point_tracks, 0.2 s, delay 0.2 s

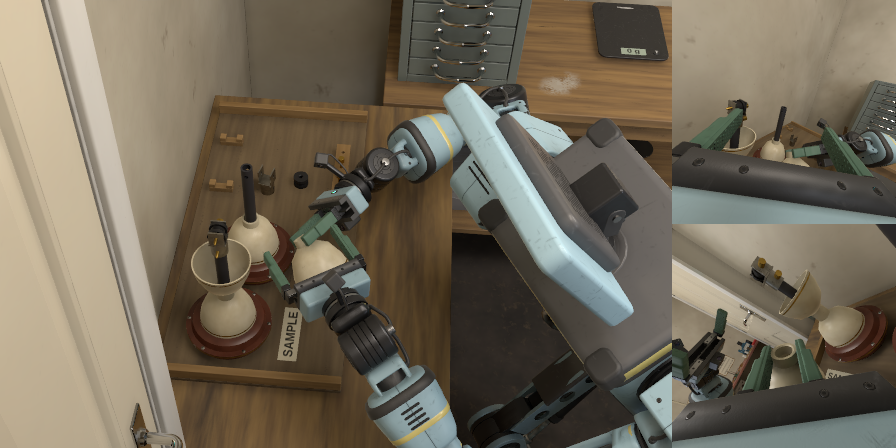R -59 26 1723, -65 61 -45, -52 8 85, 32. L -53 37 1553, -48 -69 54, 88 -36 32, 110. Base. Camera 1523, 1 -65 -76
0: (345.5, 197.3, 1.777)
1: (309.4, 236.8, 1.701)
2: (295.2, 238.6, 1.745)
10: (338.3, 300.5, 1.487)
11: (337.7, 231.4, 1.574)
12: (265.9, 260.8, 1.532)
base: (0.000, 0.000, 0.000)

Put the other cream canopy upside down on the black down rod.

0: (339.6, 176.5, 1.747)
1: (282.7, 194.7, 1.685)
2: (282.8, 211.7, 1.723)
10: (338.4, 300.5, 1.488)
11: (337.7, 231.5, 1.574)
12: (266.0, 260.9, 1.532)
